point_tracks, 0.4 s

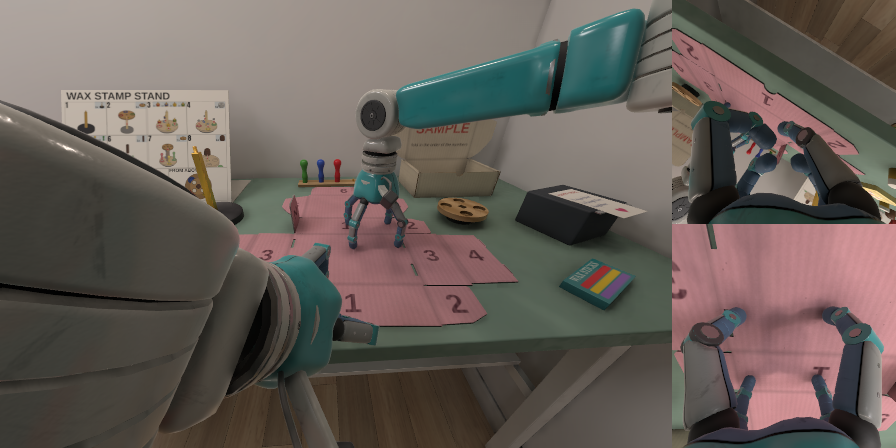R 73 13 457, -1 87 50, -74 -34 58, 105, tips 0 -59 123, 60 0 123, 0 59 123, -61 0 123. L -20 95 237, 21 35 91, -24 92 -30, 6, tips 0 0 123, 19 0 91, 0 -20 91, -19 0 91. Base. Head -3 30. Camera 1104, 0 -87 -50
0: (376.8, 171.9, 0.397)
1: (398.5, 241.4, 0.421)
2: (347.3, 219.4, 0.494)
3: (0.000, -0.059, 0.123)
4: (0.060, 0.000, 0.123)
5: (0.000, 0.059, 0.123)
6: (-0.061, 0.000, 0.123)
10: (256.8, 315.5, 0.128)
11: (312.9, 326.0, 0.234)
12: (319.4, 300.2, 0.241)
13: (0.000, 0.000, 0.123)
14: (0.019, 0.000, 0.091)
15: (0.000, -0.020, 0.091)
16: (-0.019, 0.000, 0.091)
base: (0.000, 0.000, 0.000)
head: (-0.053, 0.524)

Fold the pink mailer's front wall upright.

0: (377.5, 183.3, 0.406)
1: (399.2, 251.1, 0.429)
2: (347.3, 227.9, 0.501)
3: (0.000, -0.062, 0.123)
4: (0.062, 0.000, 0.123)
5: (0.000, 0.059, 0.124)
6: (-0.054, 0.000, 0.125)
10: (257.6, 316.9, 0.130)
11: (313.4, 327.8, 0.234)
12: (320.0, 302.3, 0.243)
